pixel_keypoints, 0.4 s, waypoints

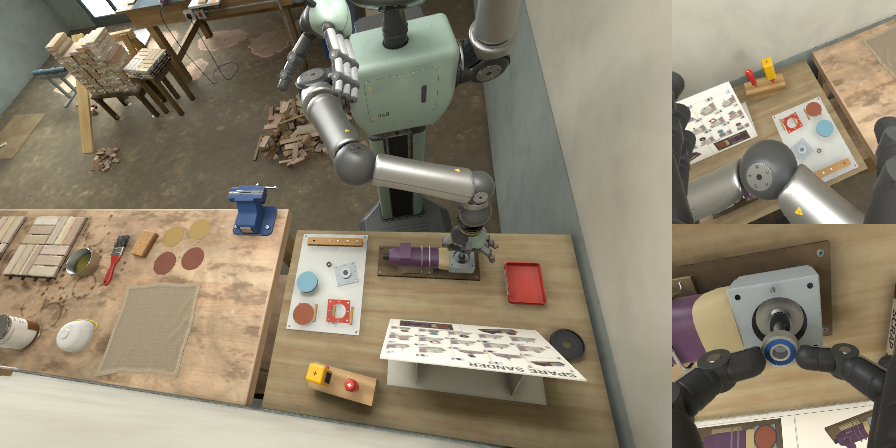R 393 80 1010, 23 48 85, 95 7 -30, 19, tips 0 -21 129, 23 86 142, 0 15 131, -23 78 145. L -41 -248 594, -21 95 23, -78 -31 54, 126, tips 0 76 145, 23 -74 147, 0 -74 147, -23 -74 147. Base. Camera 1087, -21 -48 -85

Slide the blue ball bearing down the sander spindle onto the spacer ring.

R632515507622539505630541510t500506497i500504497m500491495r500500500 L490185500 B500500500
